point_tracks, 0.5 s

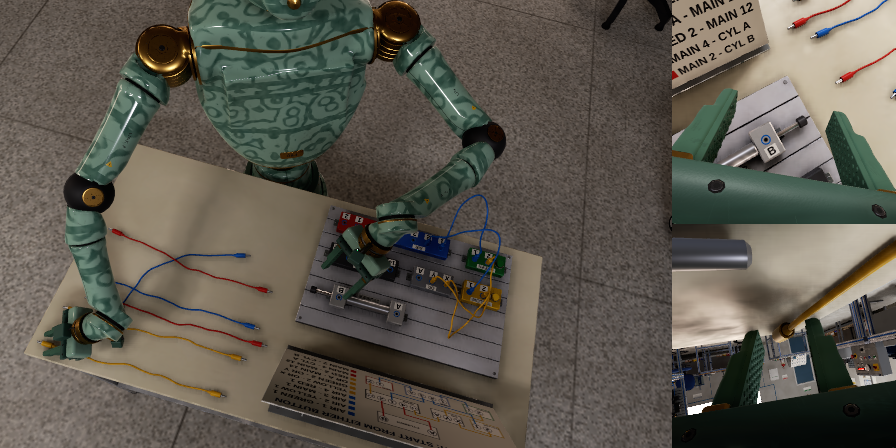R -671 280 1186, -85 33 40, 16 90 -40, 34. L 5 120 1102, -55 62 56, -57 -77 30, 72. Base. Camera 2083, 9 -42 -90
0: (82.9, 329.8, 1.138)
1: (50.3, 330.8, 1.197)
2: (48.7, 353.9, 1.175)
10: (369.3, 245.0, 1.035)
11: (325.3, 261.4, 1.116)
12: (349.2, 295.0, 1.088)
base: (0.000, 0.000, 0.000)

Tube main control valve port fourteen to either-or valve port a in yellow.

0: (82.6, 329.9, 1.139)
1: (50.2, 338.3, 1.192)
2: (49.6, 346.7, 1.184)
10: (369.1, 245.3, 1.035)
11: (325.1, 261.5, 1.116)
12: (349.0, 295.2, 1.088)
